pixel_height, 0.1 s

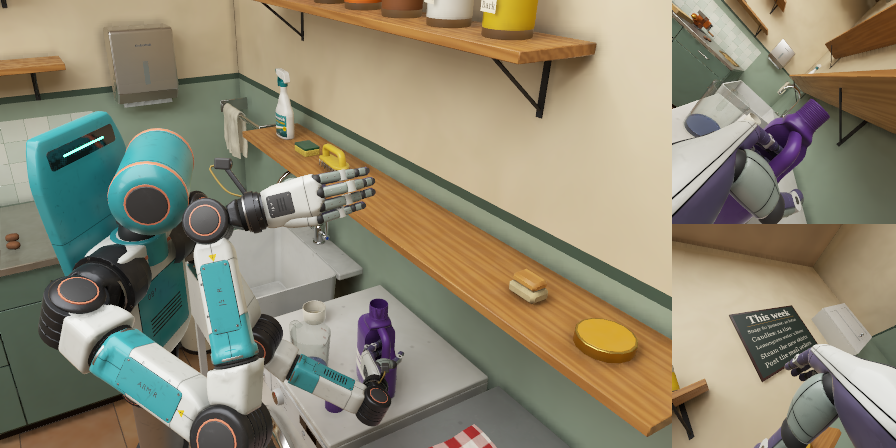R 10 360 887, 73 8 68, 64 -43 -64, 93, tips 15 -10 122, 21 103 119, 4 105 123, -13 105 119, -28 101 98. L 157 1022 1295, 71 7 70, 71 1 -71, 59, tips 15 -19 122, 15 -92 122, 4 -94 122, -13 -83 120, -26 -93 102. Camera 1202, 0 44 90, 100 0 0

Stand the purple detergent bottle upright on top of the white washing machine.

R340180842 L391351177499500501492t500502500i506512502m500512501r501503500l499510504
